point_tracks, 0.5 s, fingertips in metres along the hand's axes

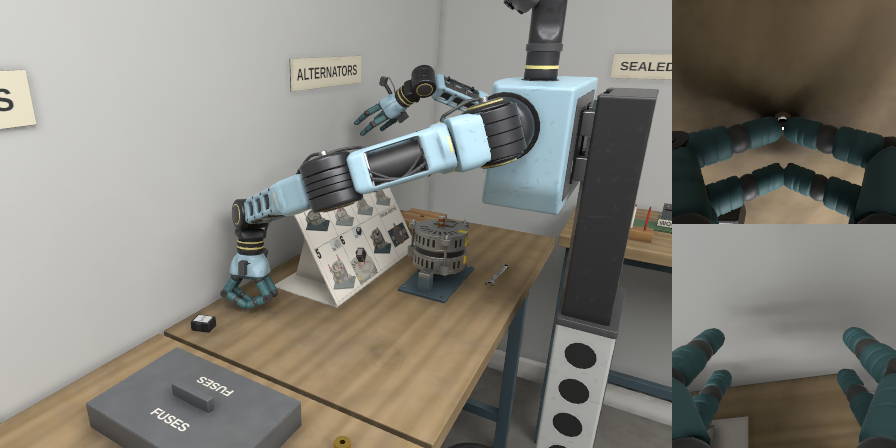R 108 -305 1535, -61 41 67, 63 -27 73, 87, tips 19 -52 131, 19 52 131, -19 52 131, -19 -52 131. L -196 194 1131, -4 98 18, 97 8 -22, 0, tips 19 7 109, 19 -9 109, -19 -6 108, -19 6 108. Base. Camera 565, 0 -94 -34
0: (397.4, 101.3, 1.454)
1: (359.9, 125.9, 1.496)
2: (379.9, 121.7, 1.574)
3 thumb: (0.019, -0.052, 0.131)
4 index: (0.019, 0.052, 0.131)
5 middle: (-0.019, 0.052, 0.131)
6 ring: (-0.019, -0.052, 0.131)
10: (249.2, 257.2, 1.110)
11: (252.8, 309.2, 1.129)
12: (244.4, 308.1, 1.133)
13 thumb: (0.019, 0.007, 0.109)
14 index: (0.019, -0.009, 0.109)
15 middle: (-0.019, -0.006, 0.108)
16 ring: (-0.019, 0.006, 0.108)
base: (0.000, 0.000, 0.000)

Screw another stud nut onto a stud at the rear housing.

0: (397.2, 101.3, 1.454)
1: (359.7, 125.9, 1.496)
2: (379.7, 121.7, 1.574)
10: (250.0, 230.7, 1.083)
11: (253.7, 284.4, 1.102)
12: (245.2, 283.5, 1.107)
13 thumb: (0.019, 0.004, 0.107)
14 index: (0.019, -0.003, 0.105)
15 middle: (-0.019, -0.003, 0.106)
16 ring: (-0.019, 0.003, 0.106)
